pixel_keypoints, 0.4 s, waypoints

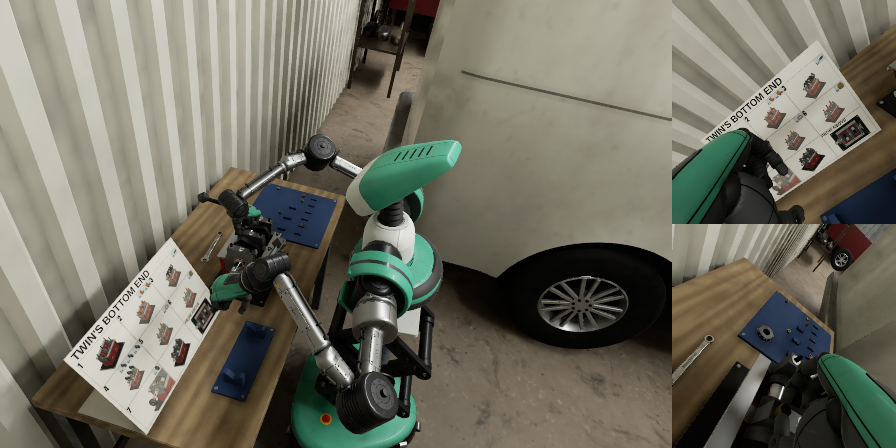R -313 22 1375, -14 76 63, 24 -59 77, 4, tips 17 33 107, 19 59 109, 6 45 63, -10 43 56, -22 42 51. L -258 203 1008, -14 77 63, 96 26 -10, 22, tips 15 -21 124, 15 -73 125, 6 -43 74, -10 -40 66, -21 -39 60. Base. Camera 1112, 14 -76 -63

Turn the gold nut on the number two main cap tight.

R406464499408511498405501501t500496499i500504499m500499500r500500500l500500500 L394571500t500500500i500500500m500500499r500500500l500500500 B500500500
